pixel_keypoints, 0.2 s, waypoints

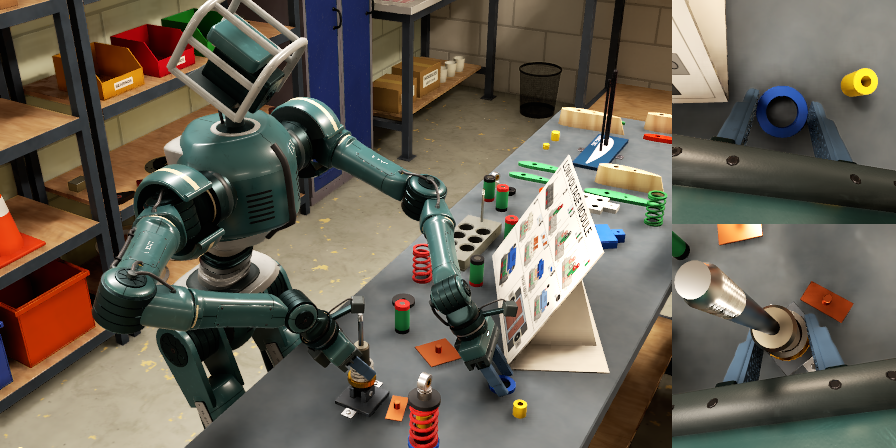R 48 266 1575, 56 55 61, 45 41 -79, 42. L 325 303 1625, 53 81 25, -32 46 -83, 51. Base. Camera 1067, -3 -88 -48

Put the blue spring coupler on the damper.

R488665500517698499531723502 L635659500662747501668715498 B500500500
